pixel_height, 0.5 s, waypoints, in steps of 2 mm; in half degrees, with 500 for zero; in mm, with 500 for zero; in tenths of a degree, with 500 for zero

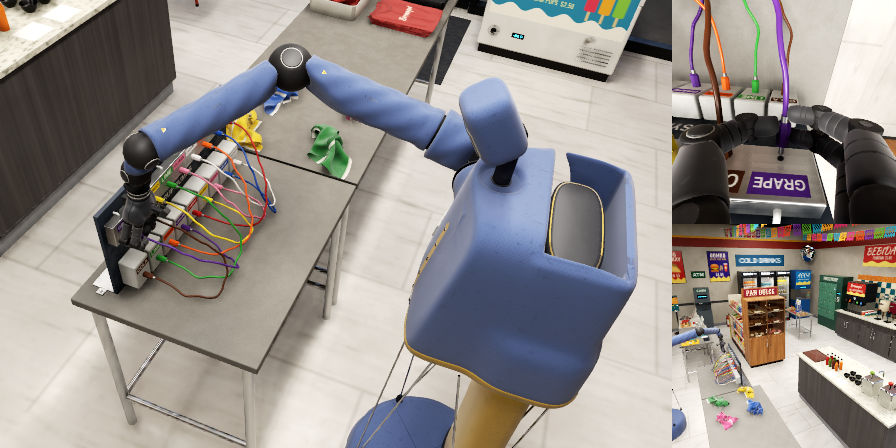R -447 1323 1220, -8 100 4, -32 1 -95, 8, tips 0 -16 157, 15 12 159, -15 16 160. Base. Camera 1547, 5 71 71, 100 -8 0

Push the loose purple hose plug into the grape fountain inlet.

R140236113498500496492t500522485i500481489m500479488 B500500500
